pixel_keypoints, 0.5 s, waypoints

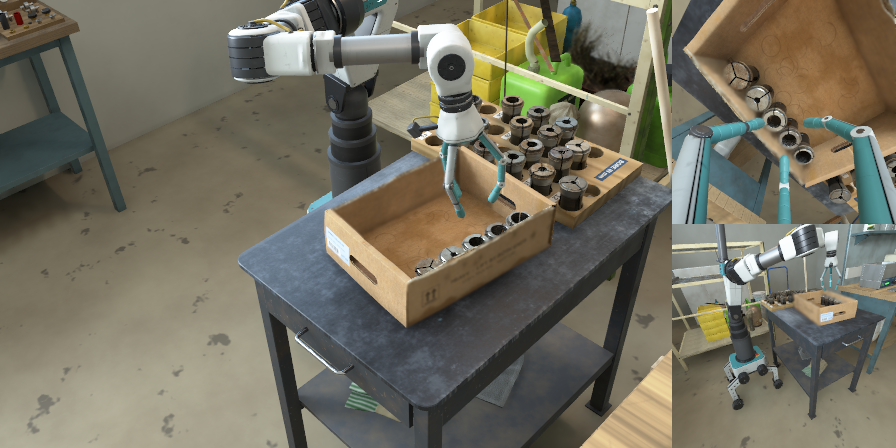R 259 -45 1350, 22 81 54, 53 -56 63, 67, tips 0 -40 199, 35 20 199, -34 20 200. Base. Camera 1771, -8 -78 -62

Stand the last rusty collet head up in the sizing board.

R577442460584542458601504459t500500500i500500500m500500500 B500500500
